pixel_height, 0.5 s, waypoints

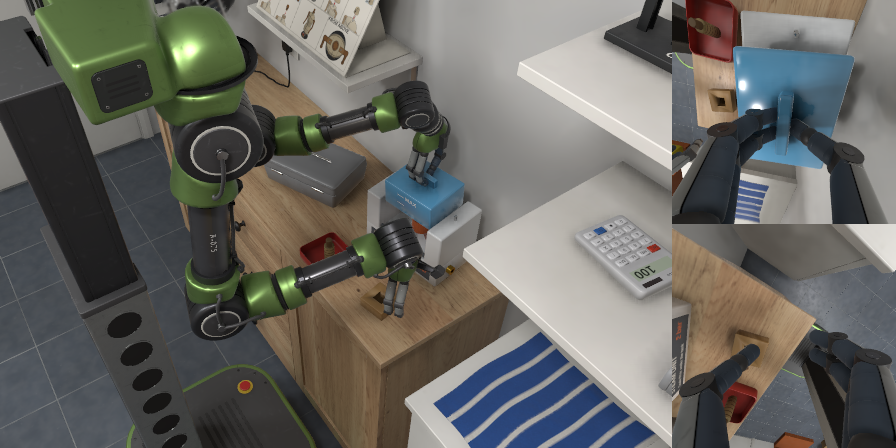R 116 1091 857, -3 100 -6, -34 -7 -94, 54, tips 0 -36 145, 12 36 146, -12 35 146. L 189 984 1132, -3 100 -3, 74 4 67, 7, tips 0 12 144, 12 -12 146, -12 -12 146. Base. Camera 1232, -1 71 70, 100 2 0

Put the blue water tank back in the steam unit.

R399297142500500500499t500500499i500500500m500501500 L423194185500500500493t500471483i500527485m500526485 B500500500
